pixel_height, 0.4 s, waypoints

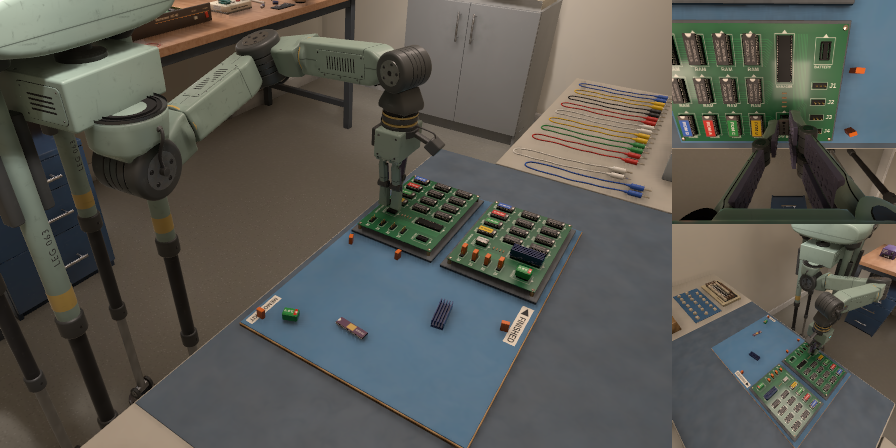R 115 522 858, 0 100 0, -57 0 -82, 12. Base. Camera 585, 0 56 83, 100 -1 0

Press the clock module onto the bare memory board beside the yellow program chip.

R392198057500500500488 B500500500
